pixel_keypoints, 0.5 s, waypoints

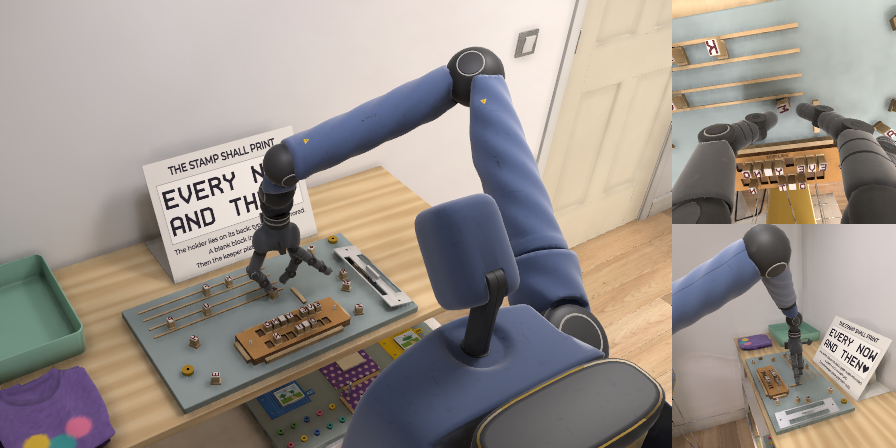R -144 138 1875, -6 80 59, 92 -19 34, 73, tips 0 -20 176, 15 25 178, -15 126 155. Base. Camera 1310, 6 -80 -60

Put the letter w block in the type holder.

R438532504418597503457584505t500499500i500500500m500500500 B500500500
